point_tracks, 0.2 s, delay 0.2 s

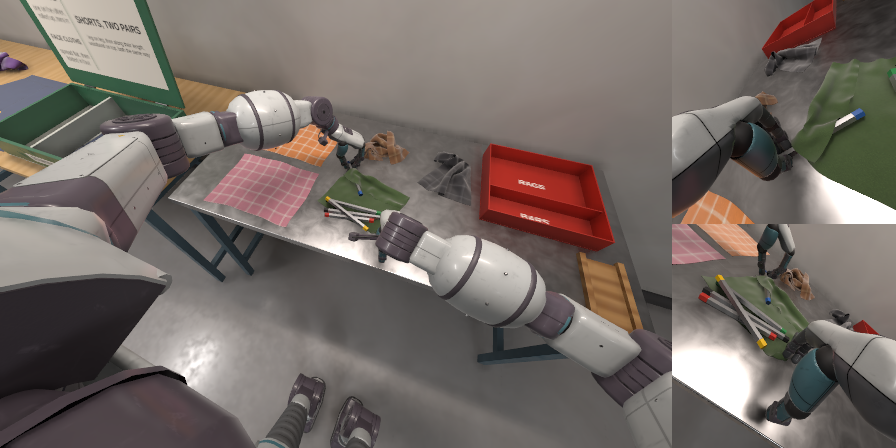R 150 56 736, 4 57 82, 26 -80 54, 90, tips 21 3 153, 30 114 154, 6 113 154. L 54 -231 920, 0 54 84, -97 20 -13, 8, tips 22 -45 152, 30 -73 154, 5 -73 153. Base. Head 24 57. Camera 671, 0 -54 -84
0: (389.6, 218.3, 0.637)
1: (381.1, 256.7, 0.706)
2: (386.3, 226.6, 0.766)
3: (0.021, 0.003, 0.153)
4: (0.030, 0.114, 0.154)
5: (0.006, 0.113, 0.154)
10: (350.8, 136.6, 0.819)
11: (345.6, 163.7, 0.918)
12: (352.6, 162.4, 0.922)
13: (0.022, -0.045, 0.152)
14: (0.030, -0.073, 0.154)
15: (0.005, -0.073, 0.153)
base: (0.000, 0.000, 0.000)
head: (0.421, 1.001)

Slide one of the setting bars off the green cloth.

0: (389.6, 218.3, 0.639)
1: (381.1, 256.7, 0.708)
2: (386.3, 226.9, 0.767)
4: (0.030, 0.113, 0.155)
10: (350.3, 135.9, 0.822)
11: (346.2, 162.8, 0.922)
12: (351.2, 161.9, 0.924)
13: (0.021, -0.046, 0.152)
14: (0.030, -0.070, 0.153)
15: (0.006, -0.072, 0.153)
head: (0.420, 1.001)
